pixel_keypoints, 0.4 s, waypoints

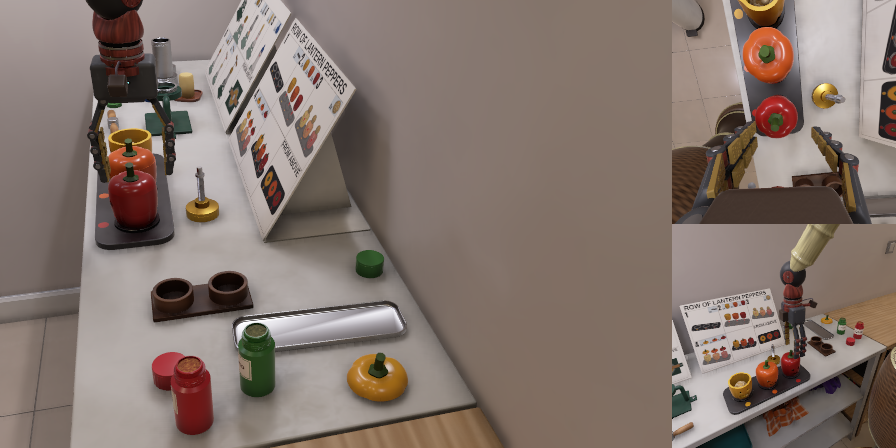R -324 -94 1102, -4 85 52, 98 -7 19, 87. Camera 630, 4 -85 -52

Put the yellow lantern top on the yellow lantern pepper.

R352348418320461422396454423
